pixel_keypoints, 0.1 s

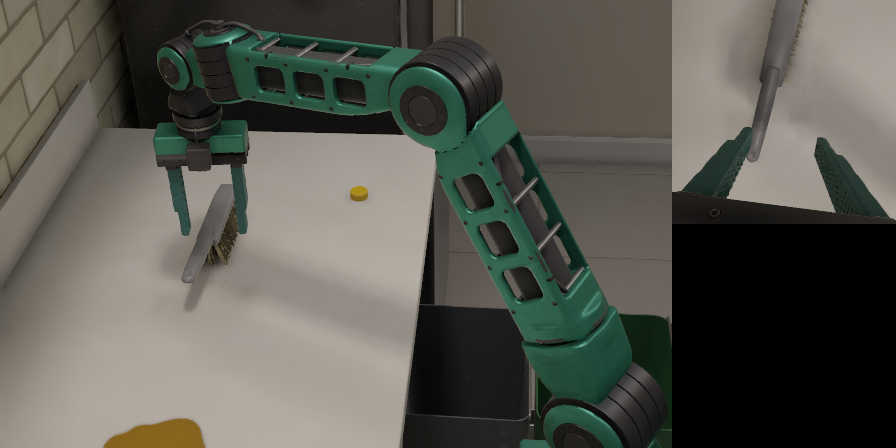R -183 0 1670, 6 82 57, 100 -3 -6, 75. Camera 1083, -6 -82 -58

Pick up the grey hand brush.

R352402502332502504393502501
